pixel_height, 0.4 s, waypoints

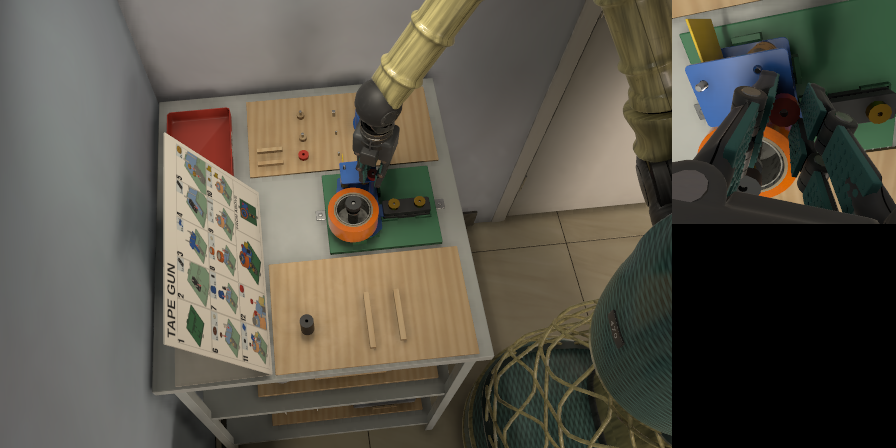R 67 1175 741, 0 100 0, 94 0 -35, 21. Base. Camera 1286, -1 89 46, 100 1 0

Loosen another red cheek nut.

R372170111500447500512 B500500500
